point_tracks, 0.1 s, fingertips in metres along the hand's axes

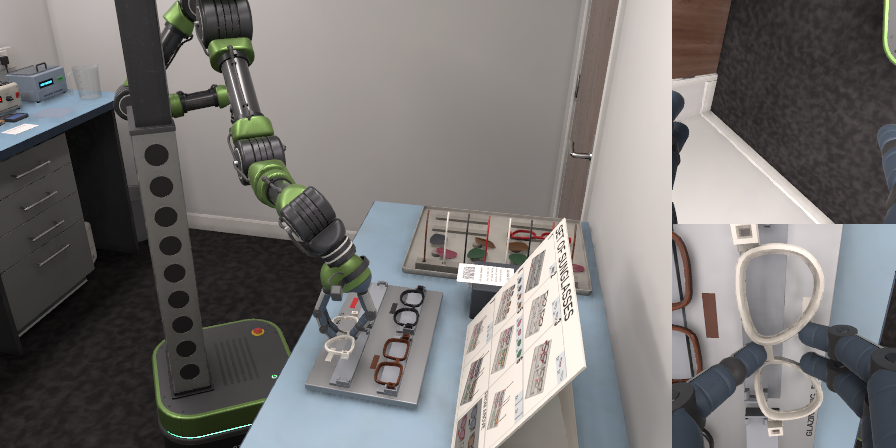R 14 197 1148, -4 93 36, -99 -8 11, 21, tips 0 -20 145, 12 18 146, -12 18 147. L -244 -223 2112, 55 75 37, -83 52 18, 126, tips 0 75 145, 12 -74 147, -12 -74 147. Base. Camera 1652, -2 -90 -44
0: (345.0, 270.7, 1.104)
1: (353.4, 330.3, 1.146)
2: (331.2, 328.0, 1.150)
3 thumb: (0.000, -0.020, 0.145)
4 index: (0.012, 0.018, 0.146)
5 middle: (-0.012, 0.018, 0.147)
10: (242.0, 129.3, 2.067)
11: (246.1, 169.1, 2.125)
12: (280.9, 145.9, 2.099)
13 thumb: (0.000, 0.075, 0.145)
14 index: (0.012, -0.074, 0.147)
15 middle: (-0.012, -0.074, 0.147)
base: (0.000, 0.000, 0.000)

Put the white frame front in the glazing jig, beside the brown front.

0: (343.2, 283.6, 1.090)
1: (351.0, 340.3, 1.139)
2: (337.0, 338.1, 1.146)
3 thumb: (0.000, -0.016, 0.144)
4 index: (0.012, 0.014, 0.145)
5 middle: (-0.012, 0.014, 0.146)
